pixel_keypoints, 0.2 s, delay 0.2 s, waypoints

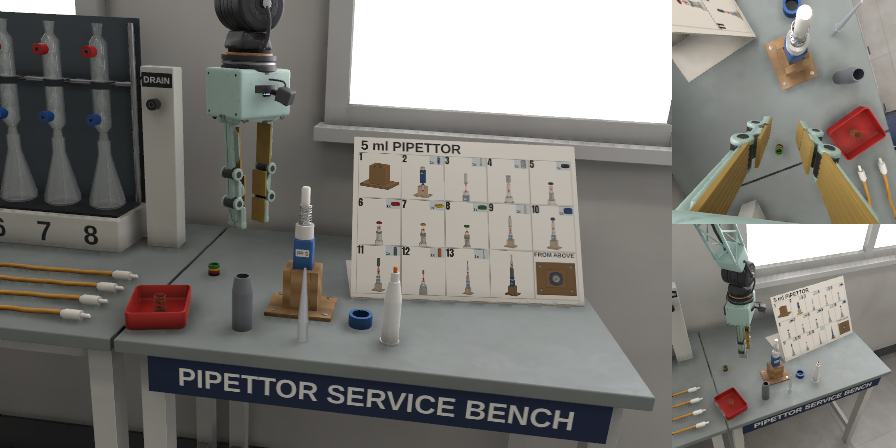R -151 -24 1043, -4 96 28, -61 20 -77, 42. Base. Camera 430, 5 -96 -29

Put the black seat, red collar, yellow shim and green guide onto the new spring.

R386416553398505551373516553 B501500500
